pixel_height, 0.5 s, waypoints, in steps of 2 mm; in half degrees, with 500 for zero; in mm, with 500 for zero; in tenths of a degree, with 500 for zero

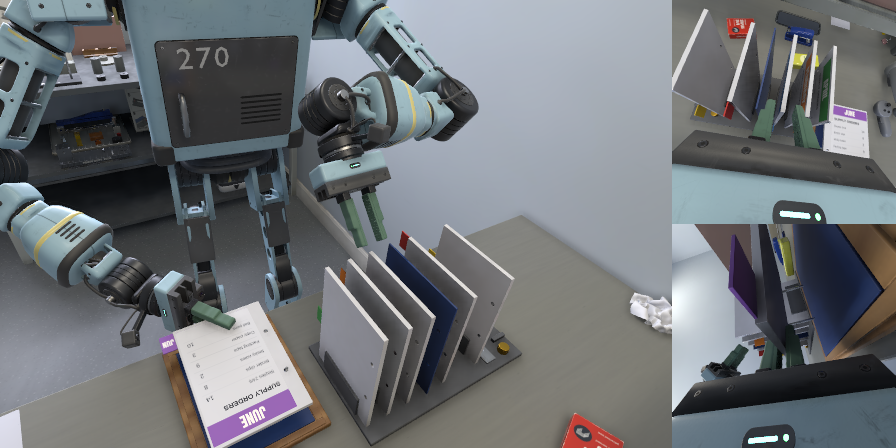R -146 577 463, 93 4 -38, -2 100 4, 7. L 78 402 503, 36 71 -60, -86 0 -51, 26. Base. Camera 1385, 4 61 80, 100 -7 0

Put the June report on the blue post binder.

R227330396500500501493 L368235491500500500500 B500500500
